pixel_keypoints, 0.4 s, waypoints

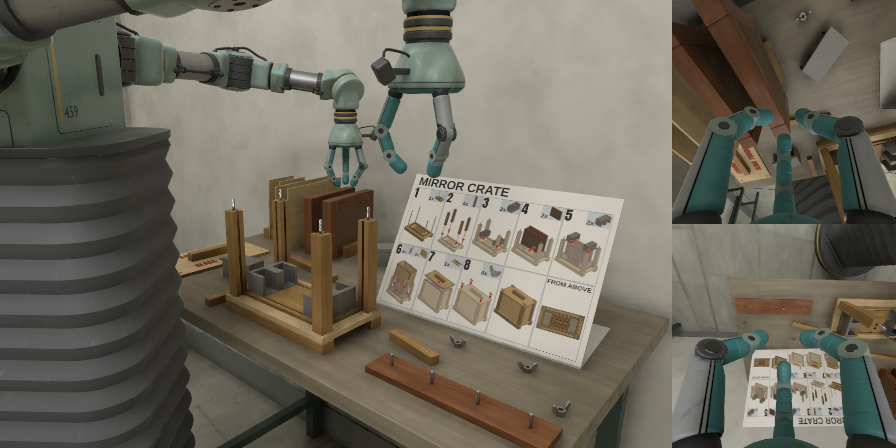R 114 -80 677, 1 96 26, -30 -25 92, 41, tips 0 -28 146, 25 14 146, -25 14 147. L 25 -115 1361, 0 97 26, 85 13 -51, 28, tips 0 22 147, 19 -11 147, -19 -11 147. Base. Camera 1261, -1 -97 -26

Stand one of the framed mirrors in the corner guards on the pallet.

R589266500t500500500i500500500m500500500 L511364539519432536503429542i500500500m500500500 B500500500
